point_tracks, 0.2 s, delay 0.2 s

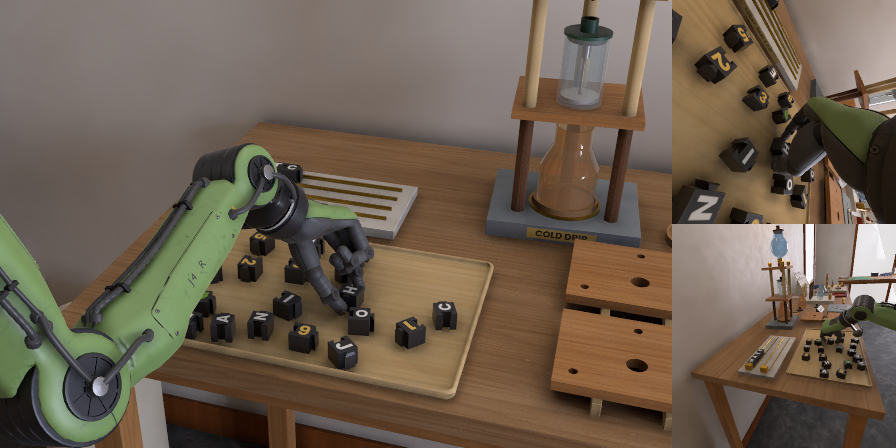R 14 80 1032, 43 87 25, 43 -44 78, 21, tips 15 22 125, 15 72 126, 6 43 73, -10 41 65. Base. Camera 596, 0 -87 -49
0: (302.2, 202.4, 1.002)
1: (339.2, 299.8, 1.016)
2: (353.9, 282.3, 1.048)
3: (0.015, 0.022, 0.125)
4: (0.015, 0.072, 0.126)
5: (0.006, 0.043, 0.073)
6: (-0.010, 0.041, 0.065)
base: (0.000, 0.000, 0.000)

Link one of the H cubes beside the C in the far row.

0: (341.3, 194.9, 0.987)
1: (332.3, 295.3, 1.022)
2: (365.4, 283.9, 1.043)
3: (0.015, 0.018, 0.125)
4: (0.015, 0.076, 0.126)
5: (0.006, 0.043, 0.074)
